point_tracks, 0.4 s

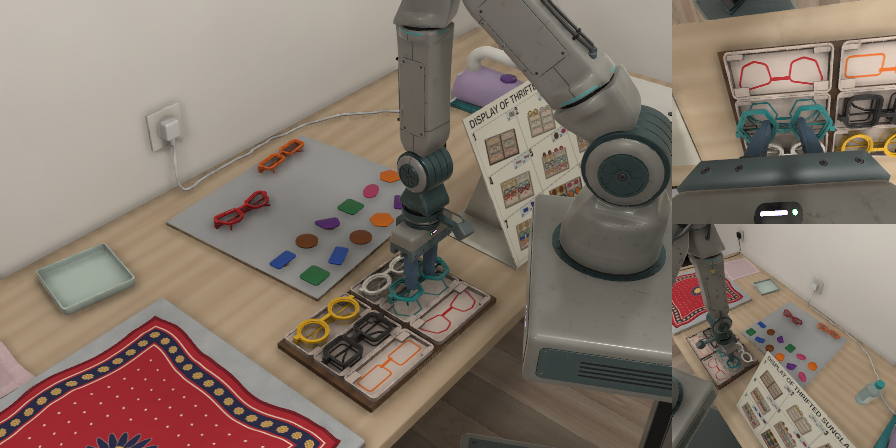R 147 90 1359, 3 81 59, -68 45 -58, 38. Base. Camera 1719, -2 -81 -59
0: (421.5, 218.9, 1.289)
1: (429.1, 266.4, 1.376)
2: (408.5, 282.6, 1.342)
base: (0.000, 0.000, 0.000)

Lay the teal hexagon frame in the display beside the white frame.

0: (422.1, 221.4, 1.292)
1: (428.0, 270.0, 1.376)
2: (410.9, 283.5, 1.348)
